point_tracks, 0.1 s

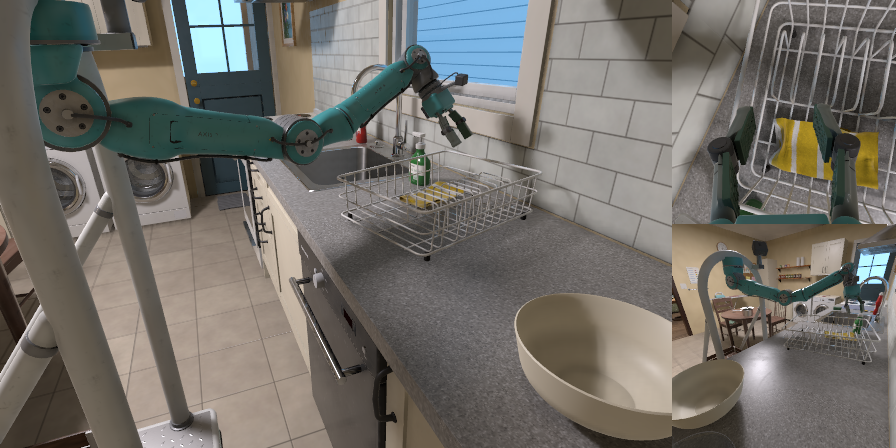R 334 -232 1072, 56 83 3, -66 46 -59, 53. Camera 1339, -4 -91 -41
0: (435.2, 98.4, 1.068)
1: (466.2, 131.6, 1.093)
2: (453.3, 140.7, 1.050)

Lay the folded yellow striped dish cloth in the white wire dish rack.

0: (434.1, 93.1, 1.066)
1: (470.7, 122.7, 1.091)
2: (452.2, 135.4, 1.030)
